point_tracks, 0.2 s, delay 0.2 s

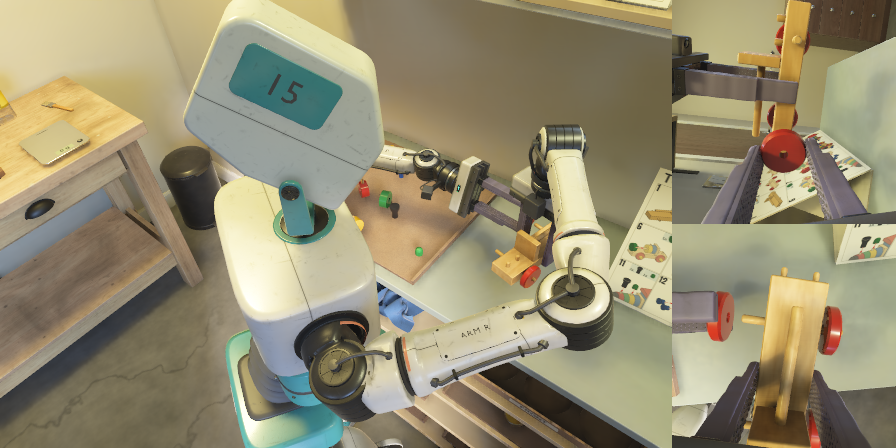R 394 51 997, 12 70 70, 55 54 -63, 52. L 397 -15 1065, 69 49 -53, -10 80 60, 46. Base. Camera 987, -12 -70 -70
0: (544.5, 204.9, 0.912)
1: (520.0, 238.8, 1.019)
2: (549.1, 259.6, 0.974)
10: (475.3, 190.4, 1.129)
11: (518.0, 228.5, 1.085)
12: (528.2, 203.3, 1.046)
base: (0.000, 0.000, 0.000)

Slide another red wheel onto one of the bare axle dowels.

0: (544.4, 204.6, 0.912)
1: (521.8, 239.9, 1.016)
2: (546.9, 257.8, 0.977)
10: (476.8, 191.5, 1.126)
11: (520.4, 228.0, 1.079)
12: (529.1, 206.6, 1.045)
